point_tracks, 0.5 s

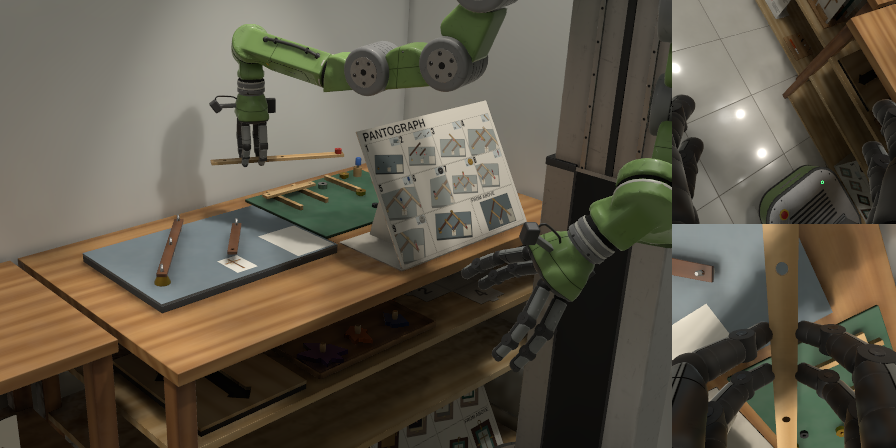R -187 -147 2068, -2 92 38, -25 -38 89, 14, tips 18 -14 146, 18 15 146, -18 15 146, -18 -14 146. L 209 121 1233, -69 62 38, -16 -64 75, 126, tips 18 74 147, 18 -74 147, -18 -74 147, -18 74 147. Base. Camera 809, 2 -93 -38
0: (250.4, 104.7, 2.022)
1: (252.5, 159.4, 2.053)
2: (250.0, 154.7, 2.083)
3: (0.018, -0.014, 0.146)
4: (0.018, 0.015, 0.146)
5: (-0.018, 0.015, 0.146)
6: (-0.018, -0.014, 0.146)
10: (563.2, 259.8, 1.187)
11: (477.5, 276.2, 1.288)
12: (508.9, 355.1, 1.178)
13: (0.018, 0.074, 0.147)
14: (0.018, -0.074, 0.147)
15: (-0.018, -0.074, 0.147)
16: (-0.018, 0.074, 0.147)
base: (0.000, 0.000, 0.000)

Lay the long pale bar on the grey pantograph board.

0: (214.6, 94.6, 1.937)
1: (215.3, 150.8, 1.974)
2: (216.8, 147.9, 1.992)
3: (0.018, 0.008, 0.135)
4: (0.018, -0.018, 0.128)
5: (-0.018, -0.016, 0.129)
6: (-0.018, 0.016, 0.129)
10: (563.1, 259.9, 1.187)
11: (477.4, 276.2, 1.288)
12: (508.7, 355.3, 1.178)
